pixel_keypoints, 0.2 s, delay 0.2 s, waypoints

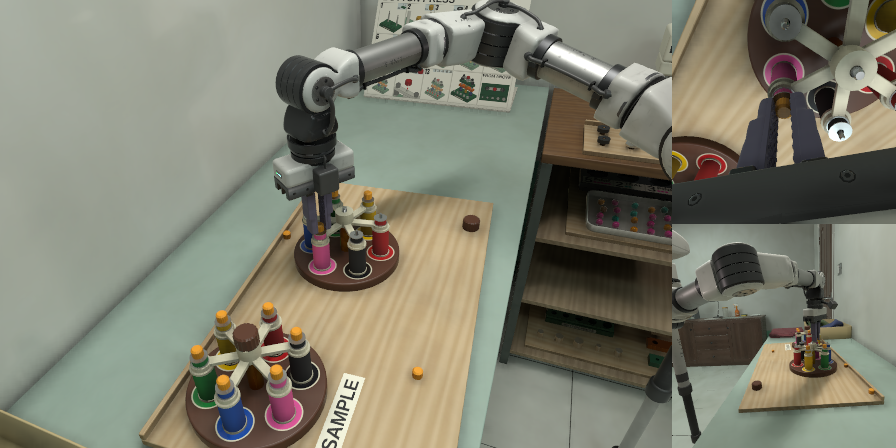R -27 -2 794, 5 81 58, 86 -33 39, 13. Base. Camera 576, -5 -81 -58

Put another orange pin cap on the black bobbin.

R475391497469501494494487500 B500500500
